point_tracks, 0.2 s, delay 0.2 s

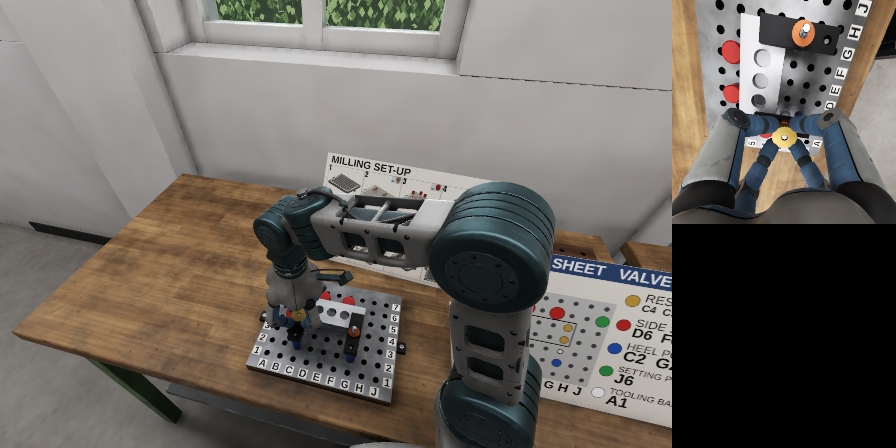R -79 190 650, 0 73 69, -76 45 -47, 27, tips 0 -22 156, 23 0 156, 0 23 157, -22 0 156. Base. Head 14 43. Camera 1552, 0 -73 -68
0: (292.3, 278.9, 0.567)
1: (306.6, 306.6, 0.661)
2: (288.7, 319.6, 0.639)
3: (0.000, -0.022, 0.156)
4: (0.023, 0.000, 0.156)
5: (0.000, 0.023, 0.157)
6: (-0.022, 0.000, 0.156)
base: (0.000, 0.000, 0.000)
head: (0.249, 0.751)

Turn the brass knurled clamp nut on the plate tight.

0: (292.3, 278.6, 0.568)
1: (305.2, 314.3, 0.648)
2: (290.5, 312.0, 0.652)
3: (0.000, -0.013, 0.152)
4: (0.006, 0.000, 0.148)
5: (0.000, 0.005, 0.148)
6: (-0.005, 0.000, 0.148)
head: (0.247, 0.752)
